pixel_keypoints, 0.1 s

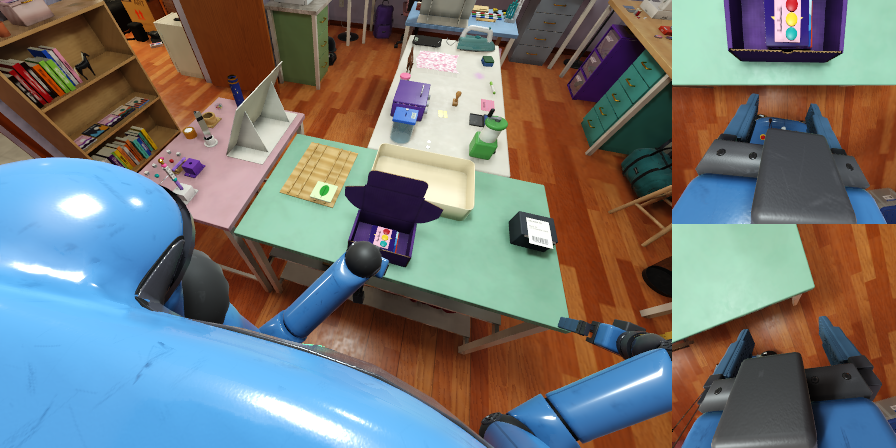R 620 270 618, 20 19 96, 88 39 -26, 94. L 102 115 735, 20 19 96, 88 39 -26, 69. Base. Head 28 56. Camera 838, 0 -56 -83

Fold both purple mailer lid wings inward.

R788672508727643498760663518 L526547511540557513523545503 B500500500 E499500
